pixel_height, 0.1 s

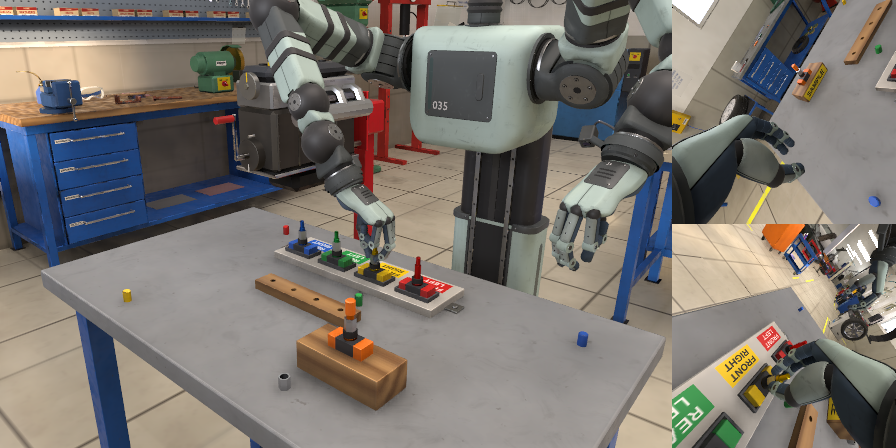R 62 352 837, 0 100 1, 78 0 -62, 6, tips 12 30 104, 20 49 105, 5 49 104, -9 34 49. L 288 258 603, 0 100 1, 84 -1 54, 22, tips 12 -22 105, 20 -56 105, 5 -56 105, -9 -34 55. Base. Camera 411, 0 34 94, 100 0 0

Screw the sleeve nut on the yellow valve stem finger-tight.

R374253058500553501494t501509497i499496499m500498499r500501499 L577255152500500500499t500500500i500500500m500501500r500500500 B500500500
